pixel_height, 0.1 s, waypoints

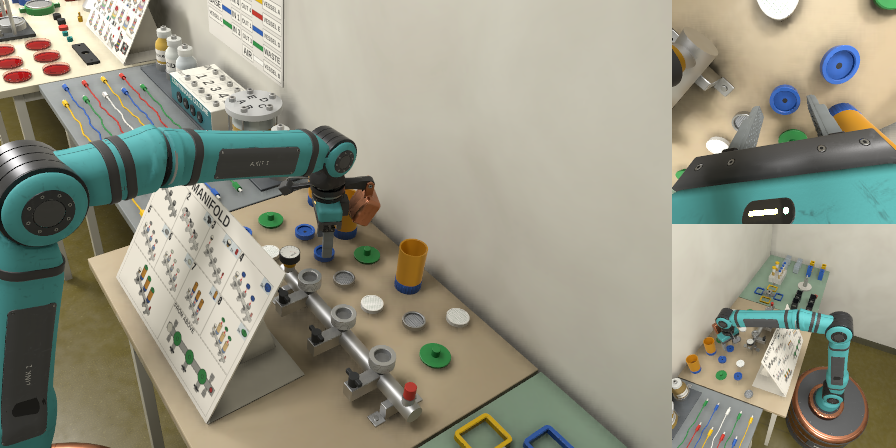R 21 851 1053, 0 100 -1, -16 0 99, 62. Base. Camera 901, 3 61 80, 100 -5 0

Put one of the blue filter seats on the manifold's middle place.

R323241047501500500500 B500500501
